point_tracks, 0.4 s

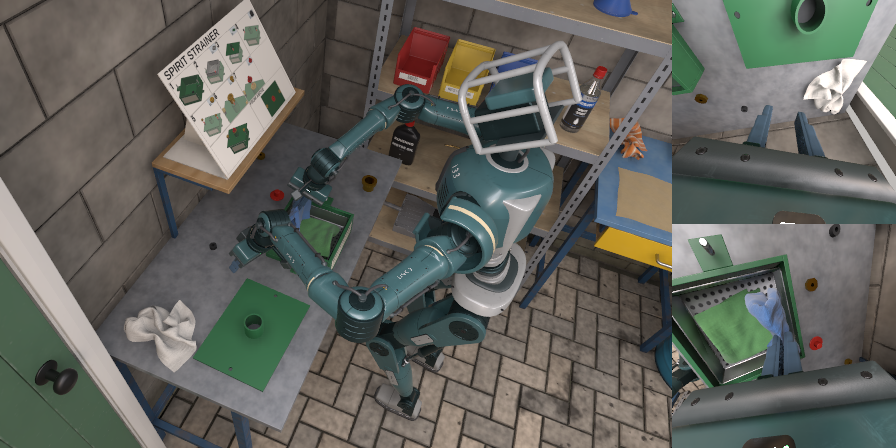R -110 -57 1431, -40 49 77, -85 -53 -10, 3. L -243 101 1242, -50 49 72, -59 41 -69, 32. Base. Camera 1228, 9 -64 -76
0: (312.1, 180.7, 1.338)
1: (300.6, 205.7, 1.432)
2: (294.0, 201.6, 1.430)
10: (257.5, 240.8, 1.156)
11: (231.7, 267.6, 1.224)
12: (246.6, 257.9, 1.260)
base: (0.000, 0.000, 0.000)

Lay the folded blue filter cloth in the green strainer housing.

0: (313.4, 187.1, 1.355)
1: (302.6, 211.9, 1.449)
2: (295.5, 207.5, 1.447)
10: (257.6, 240.8, 1.156)
11: (231.7, 267.6, 1.223)
12: (246.6, 257.9, 1.260)
